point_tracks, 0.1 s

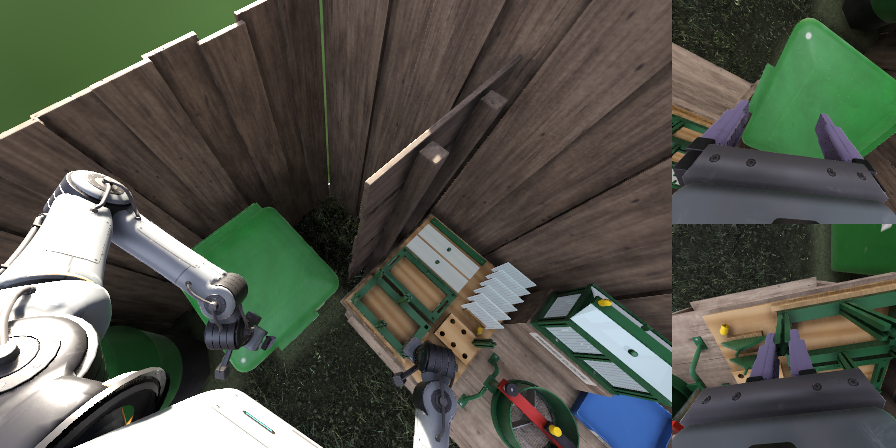R 234 402 790, 0 40 92, -68 -67 29, 19. L -226 304 723, 0 40 92, -88 -44 19, 94. Base. Camera 1019, 0 -40 -92
0: (423.4, 357.0, 0.679)
1: (416.0, 359.1, 0.784)
2: (406.2, 348.7, 0.795)
10: (240.4, 330.4, 0.613)
11: (238.5, 320.6, 0.734)
12: (271.7, 341.6, 0.712)
base: (0.000, 0.000, 0.000)

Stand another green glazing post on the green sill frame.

0: (423.4, 357.1, 0.680)
1: (417.9, 361.2, 0.782)
2: (404.3, 346.8, 0.798)
10: (240.2, 330.4, 0.613)
11: (238.3, 320.6, 0.734)
12: (271.5, 341.6, 0.712)
